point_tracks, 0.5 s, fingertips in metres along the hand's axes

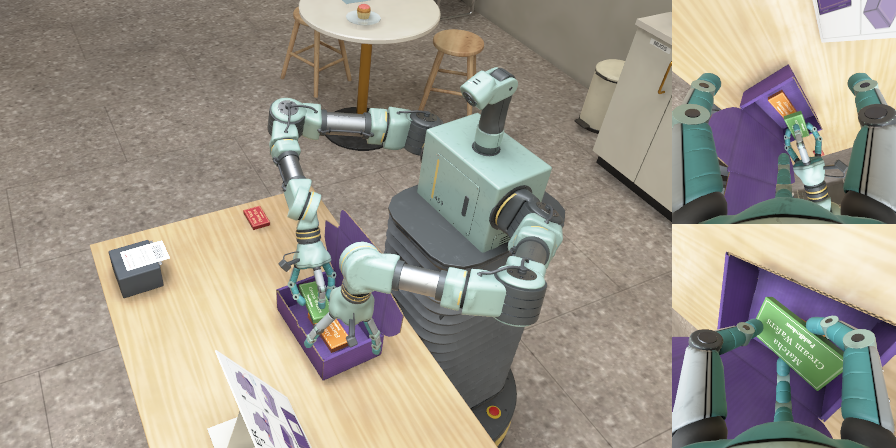R -46 185 1615, 13 97 23, -30 -18 94, 57, tips 0 -35 146, 33 18 147, -33 18 147. L 16 222 1394, -15 60 79, -87 30 -39, 142, tips 0 82 146, 71 -41 147, -71 -41 146. Base. Camera 2127, 4 -74 -67
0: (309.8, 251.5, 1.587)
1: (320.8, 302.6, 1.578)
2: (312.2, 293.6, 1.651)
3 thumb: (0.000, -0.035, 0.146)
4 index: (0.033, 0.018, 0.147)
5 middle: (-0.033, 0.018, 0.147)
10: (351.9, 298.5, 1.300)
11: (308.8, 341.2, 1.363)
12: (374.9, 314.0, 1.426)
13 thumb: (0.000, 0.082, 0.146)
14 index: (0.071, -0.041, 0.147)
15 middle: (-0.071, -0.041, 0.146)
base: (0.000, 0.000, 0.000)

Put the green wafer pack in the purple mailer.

0: (321.6, 277.6, 1.603)
1: (337.1, 325.6, 1.606)
2: (326.3, 318.5, 1.661)
4 index: (0.007, 0.014, 0.139)
5 middle: (-0.008, 0.015, 0.139)
10: (352.1, 299.0, 1.300)
11: (309.0, 341.7, 1.362)
12: (375.1, 314.4, 1.425)
15 middle: (-0.070, -0.041, 0.147)
